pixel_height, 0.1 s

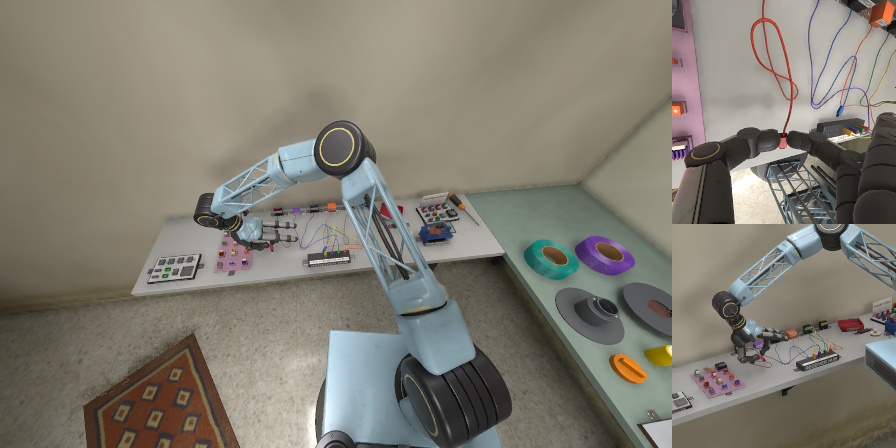R -263 750 515, 44 89 15, 88 -46 14, 6, tips 0 -17 157, 30 120 162, 0 13 160, -30 116 164. Camera 831, 0 77 64, 100 0 0

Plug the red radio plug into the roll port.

R274243090514513495494t500503499i500500500m500495498r500500500
